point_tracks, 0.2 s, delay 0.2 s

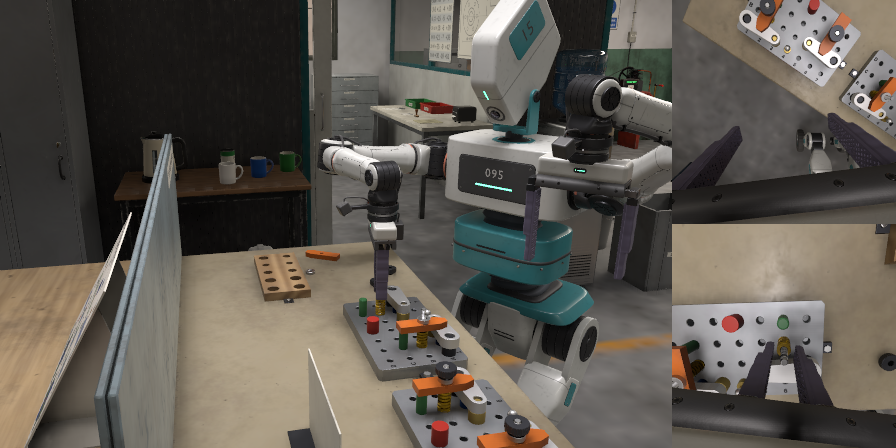R 98 147 1343, 0 95 30, -4 -30 95, 30. L 379 59 972, 0 95 30, -81 -17 56, 128. Base. Camera 1476, 0 -95 -30
0: (380.7, 238.1, 1.307)
1: (380.8, 294.1, 1.319)
2: (378.3, 285.0, 1.366)
10: (580.9, 186.8, 0.936)
11: (526.3, 250.6, 1.014)
12: (621.8, 269.6, 0.931)
base: (0.000, 0.000, 0.000)

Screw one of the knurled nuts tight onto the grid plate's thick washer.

0: (380.6, 211.2, 1.315)
1: (383.8, 268.9, 1.317)
2: (375.4, 257.4, 1.384)
10: (581.0, 186.8, 0.936)
11: (526.4, 250.5, 1.014)
12: (621.8, 269.6, 0.931)
